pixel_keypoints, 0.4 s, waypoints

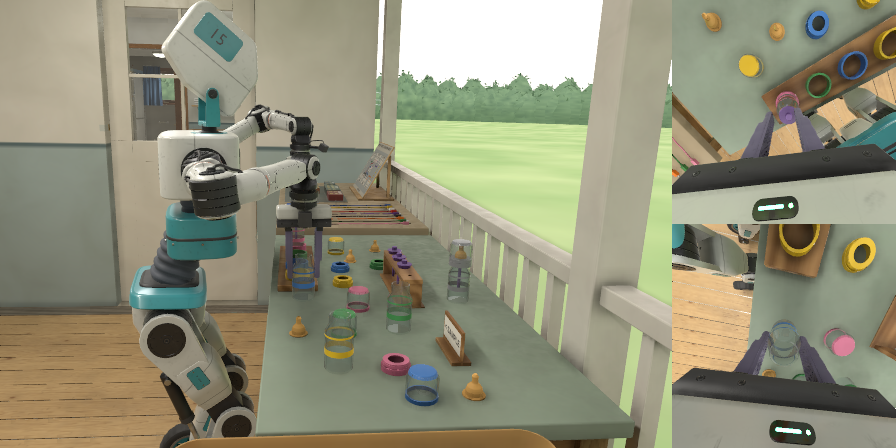R -80 119 1312, -2 98 22, 99 -1 14, 54. L -118 -61 1771, -2 98 21, -30 20 -93, 39. Base. Camera 493, 2 -98 -21

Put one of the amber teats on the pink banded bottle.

R465462593453528592477528590 L505426526501480526507476525 B500500500
